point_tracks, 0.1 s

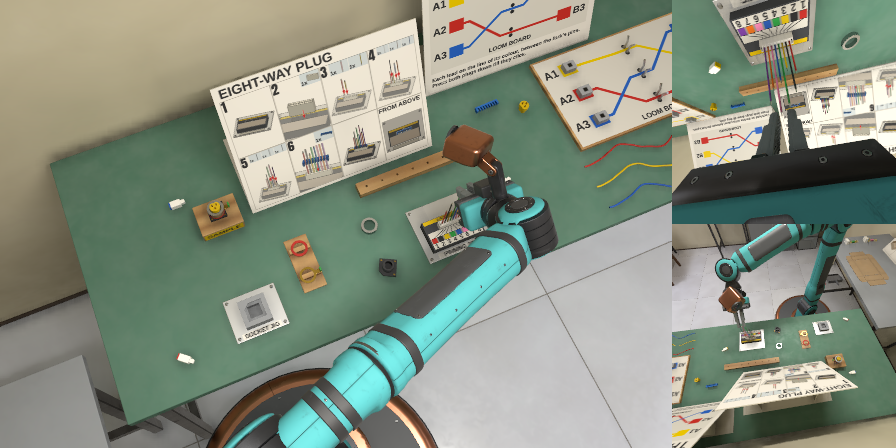R 246 -62 1337, -26 -31 91, -92 36 -14, 12. Camera 1392, 0 -37 -93
0: (495.6, 208.5, 1.228)
1: (473.2, 187.1, 1.340)
2: (458.2, 193.0, 1.335)

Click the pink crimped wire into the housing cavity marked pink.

0: (495.5, 208.7, 1.228)
1: (474.2, 186.8, 1.340)
2: (457.0, 193.6, 1.335)
